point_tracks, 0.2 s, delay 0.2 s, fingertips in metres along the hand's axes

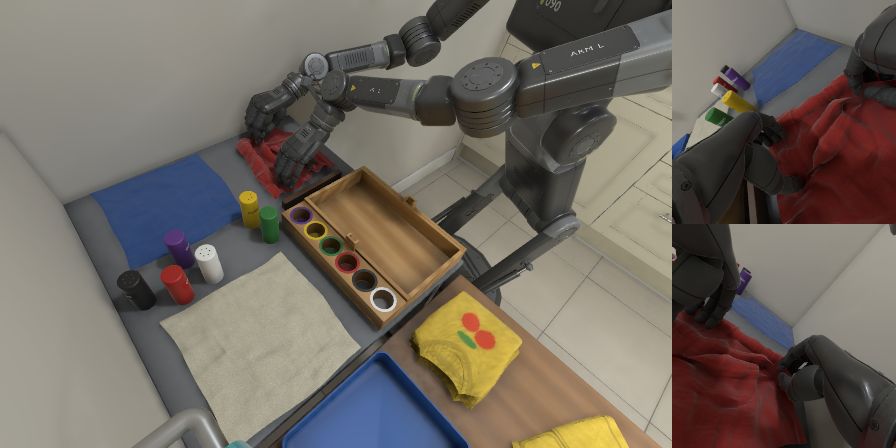R -196 -228 905, -41 76 50, -64 14 -75, 0, tips 15 49 120, 22 59 125, 4 57 124, -12 54 122, -28 56 109. L -99 -129 850, -12 61 79, 77 -45 46, 64, tips 15 -5 125, 21 -83 125, 4 -84 125, -13 -84 122, -27 -87 109. Base. Camera 608, 8 -62 -78
0: (275.2, 92.8, 0.845)
1: (263.4, 136.5, 0.912)
2: (257.2, 136.2, 0.897)
3 thumb: (0.015, 0.049, 0.120)
4 index: (0.022, 0.059, 0.125)
5 middle: (0.004, 0.057, 0.124)
6 ring: (-0.012, 0.054, 0.122)
7 little: (-0.028, 0.056, 0.109)
10: (296.1, 130.9, 0.756)
11: (308.3, 164.3, 0.869)
12: (280.5, 177.3, 0.831)
13 thumb: (0.015, -0.005, 0.125)
14 index: (0.021, -0.083, 0.125)
15 middle: (0.004, -0.084, 0.125)
16 ring: (-0.013, -0.084, 0.122)
17 little: (-0.027, -0.087, 0.109)
base: (0.000, 0.000, 0.000)

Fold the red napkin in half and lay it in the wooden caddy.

0: (277.5, 90.6, 0.845)
1: (264.1, 134.4, 0.909)
2: (258.1, 133.8, 0.894)
3 thumb: (0.019, 0.069, 0.109)
4 index: (0.020, 0.043, 0.119)
5 middle: (0.004, 0.050, 0.121)
10: (297.3, 131.7, 0.759)
11: (305.0, 166.9, 0.867)
12: (286.2, 175.6, 0.840)
13 thumb: (0.016, -0.027, 0.122)
14 index: (0.021, -0.071, 0.124)
15 middle: (0.004, -0.078, 0.124)
16 ring: (-0.013, -0.077, 0.122)
17 little: (-0.027, -0.079, 0.109)
base: (0.000, 0.000, -0.001)
